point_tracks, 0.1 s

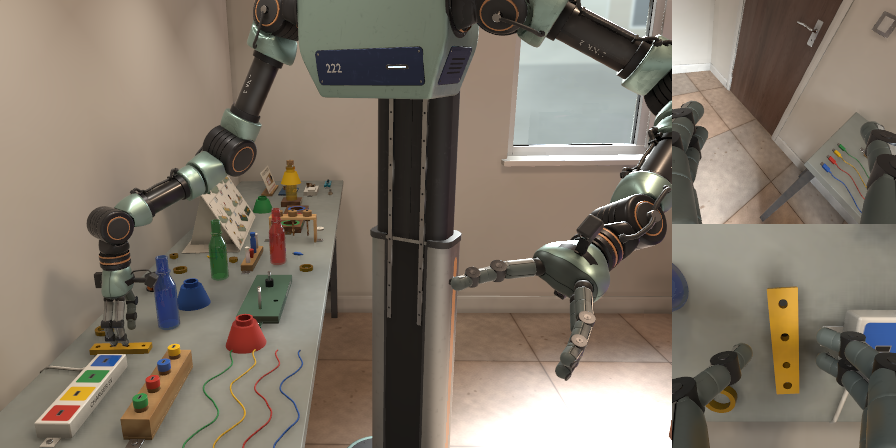R -448 227 1130, 2 96 28, 1 28 -96, 54, tips 0 -36 146, 12 35 147, -12 35 147. L 200 107 602, -78 45 -43, -62 -50 61, 126, tips 0 75 145, 12 -74 147, -12 -74 147. Base. Camera 577, -2 -96 -28
0: (116.9, 277.2, 1.097)
1: (130.5, 321.9, 1.165)
2: (117.8, 338.2, 1.095)
3: (0.000, -0.036, 0.146)
4: (0.012, 0.035, 0.147)
5: (-0.012, 0.035, 0.147)
10: (573.7, 266.3, 0.654)
11: (461.9, 281.0, 0.647)
12: (568.0, 359.5, 0.558)
13: (0.000, 0.075, 0.145)
14: (0.012, -0.074, 0.147)
15: (-0.012, -0.074, 0.147)
base: (0.000, 0.000, 0.000)

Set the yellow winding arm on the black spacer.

0: (117.1, 278.5, 1.097)
1: (130.6, 323.0, 1.166)
2: (118.1, 339.3, 1.097)
3: (0.000, -0.033, 0.146)
4: (0.012, 0.033, 0.147)
5: (-0.012, 0.033, 0.147)
10: (573.5, 266.2, 0.654)
11: (461.7, 281.0, 0.647)
12: (567.8, 359.5, 0.558)
